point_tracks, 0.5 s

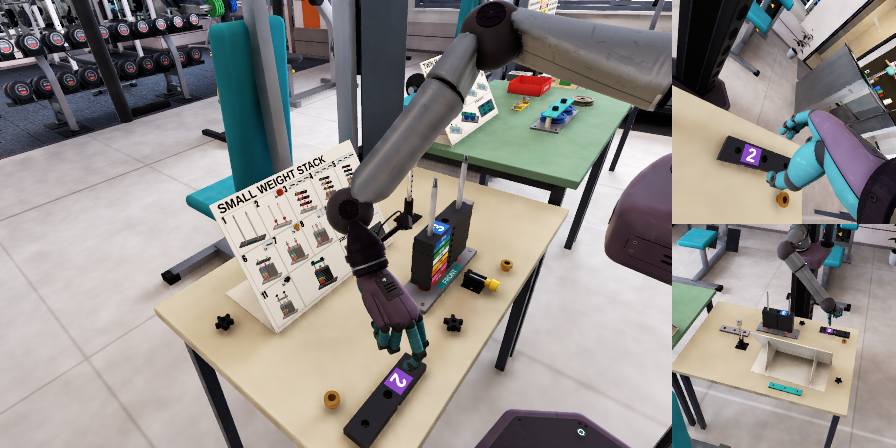R 98 202 636, -2 88 47, 59 39 -71, 61, tips 15 9 125, 24 85 125, 7 85 125, -10 40 66, -22 40 59. Base. Camera 640, -5 -83 -56
0: (400.9, 286.5, 0.579)
1: (377.3, 330.3, 0.665)
2: (411.7, 360.4, 0.607)
3: (0.015, 0.009, 0.125)
4: (0.024, 0.085, 0.125)
5: (0.007, 0.085, 0.125)
6: (-0.010, 0.040, 0.066)
7: (-0.022, 0.040, 0.059)
base: (0.000, 0.000, 0.000)

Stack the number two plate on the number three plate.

0: (392.5, 318.1, 0.583)
1: (367.8, 361.7, 0.661)
2: (408.9, 387.6, 0.614)
3: (0.015, 0.008, 0.125)
7: (-0.021, 0.040, 0.059)
